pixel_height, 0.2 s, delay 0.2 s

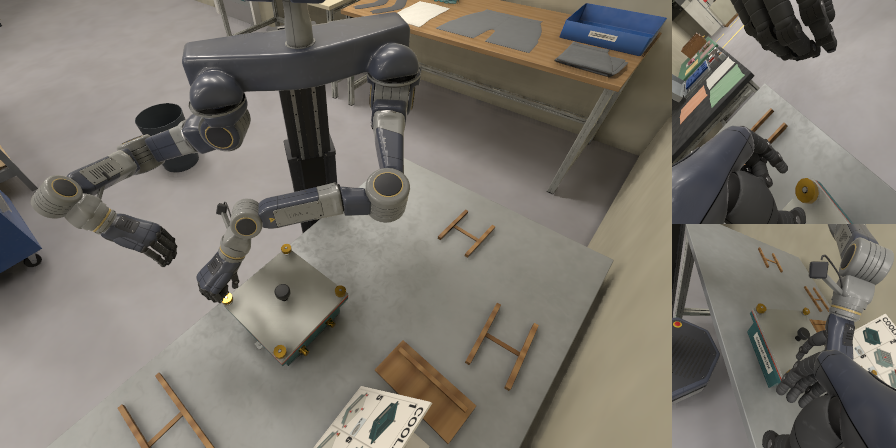R -469 675 501, -1 100 0, 100 1 -5, 40, tips 15 19 124, 21 74 126, 4 74 125, -13 75 122, -28 76 109. L -320 753 434, 0 100 0, 82 0 57, 26, tips 15 -18 125, 15 -75 126, 6 -44 75, -10 -40 66, -22 -39 60. Base. Camera 916, -4 76 65, 100 5 0

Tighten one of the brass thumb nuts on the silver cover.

R159251242500500500501t500500500i500499500m500500500r500500500l500500500 L223290164500495500500t500500500i500500500m500500500r500500500l500500500 B500500500
